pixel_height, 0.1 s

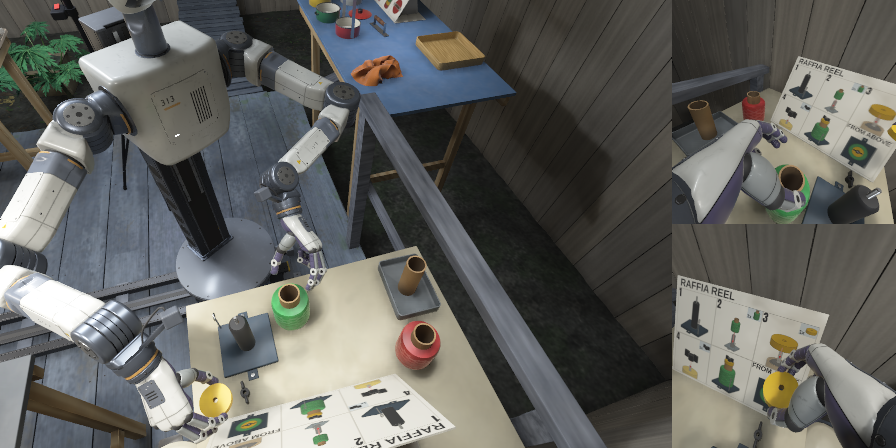R -191 707 129, 47 87 15, 31 0 -95, 49, tips 14 14 124, 24 77 126, 5 78 125, -10 43 56, -22 42 51. L -71 724 390, -28 71 -64, -92 0 40, 76, tips 15 -1 125, 24 -92 125, 6 -92 125, -10 -40 66, -21 -39 60. Camera 906, 3 80 60, 100 -4 0

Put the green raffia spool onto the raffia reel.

R214400199500500500485t501518497i500492499m500491498r500500500l500500500 L291279168499501501499t500500500i500500500m500500500r500500499l501500499
